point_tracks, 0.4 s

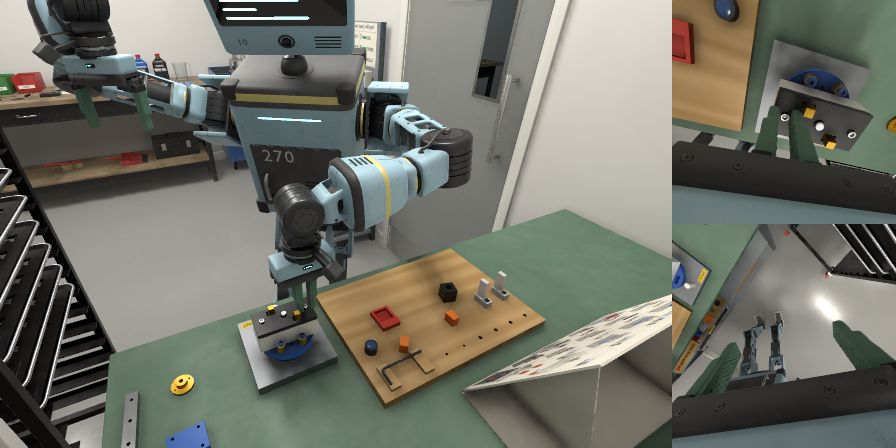R -427 -200 692, 0 85 53, -98 -10 17, 110. L -59 153 679, 1 85 53, -88 26 -40, 14. Base. Camera 603, 0 -85 -53
0: (97.0, 54.8, 0.628)
1: (148.4, 123.4, 0.681)
2: (90.6, 120.2, 0.702)
10: (300.8, 252.5, 0.615)
11: (296.4, 305.1, 0.672)
12: (312.2, 299.0, 0.686)
base: (0.000, 0.000, 0.000)

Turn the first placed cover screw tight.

0: (97.0, 54.5, 0.628)
1: (148.3, 123.1, 0.681)
2: (90.5, 119.9, 0.702)
10: (300.4, 252.3, 0.616)
11: (301.9, 308.1, 0.665)
12: (306.3, 295.8, 0.693)
